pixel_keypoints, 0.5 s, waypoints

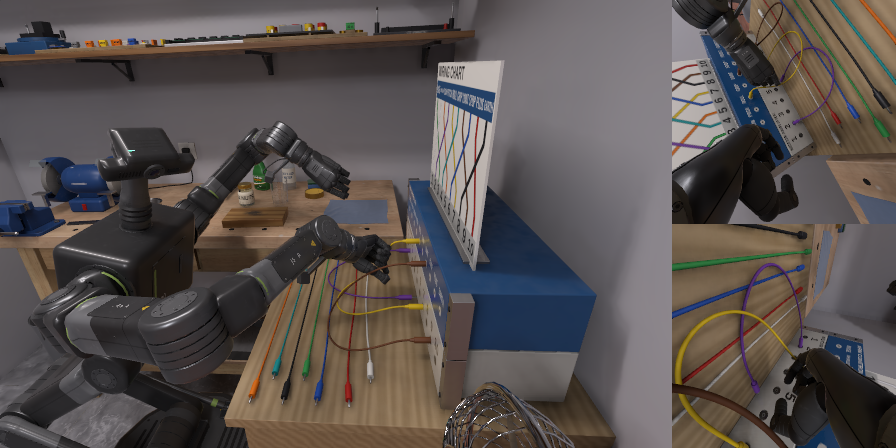R 126 121 812, 82 57 7, 11 -27 96, 12, tips 17 28 106, 18 66 108, 6 44 74, -10 40 66, -22 39 59. L 21 -96 992, 63 26 73, -50 -59 63, 12, tips 17 -28 107, 18 -66 108, 7 -43 74, -10 -40 66, -21 -39 60. Base. Camera 513, -4 -91 -41

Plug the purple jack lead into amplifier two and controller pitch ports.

R526564511567607532567597521t500500500i500500500m500500500r500500499l500500500 L478425500502442503510453497t500500500i500500500m500500500r500500500l500500500 B500500500
